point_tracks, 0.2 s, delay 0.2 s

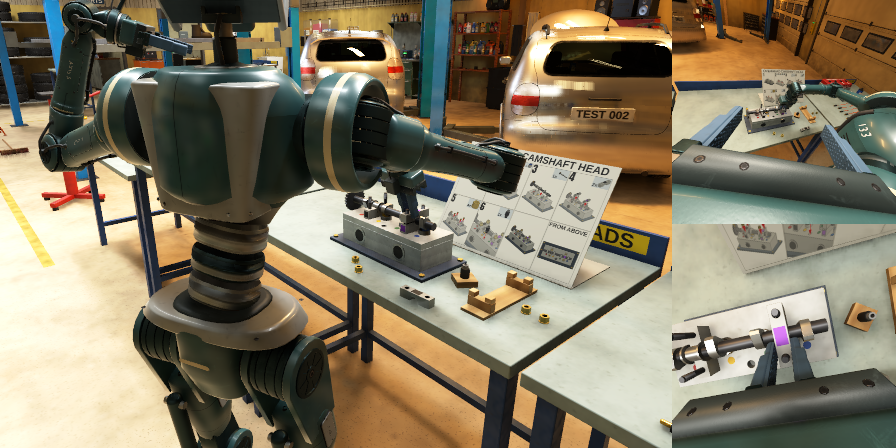R 187 -32 1272, 28 81 52, 62 27 -74, 20. L -329 -380 1094, 94 23 26, 17 34 -92, 110. Base. Camera 554, -1 -94 -35
0: (399.1, 169.1, 1.210)
1: (403.5, 208.3, 1.287)
2: (414.8, 212.1, 1.258)
10: (125.4, 29.7, 1.063)
11: (179.7, 48.6, 1.034)
12: (186.3, 47.3, 1.154)
base: (0.000, 0.000, 0.000)

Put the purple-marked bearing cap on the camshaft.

0: (399.0, 170.2, 1.211)
1: (404.8, 209.7, 1.284)
2: (413.2, 212.6, 1.262)
10: (125.3, 29.8, 1.063)
11: (179.7, 48.6, 1.034)
12: (186.3, 47.3, 1.154)
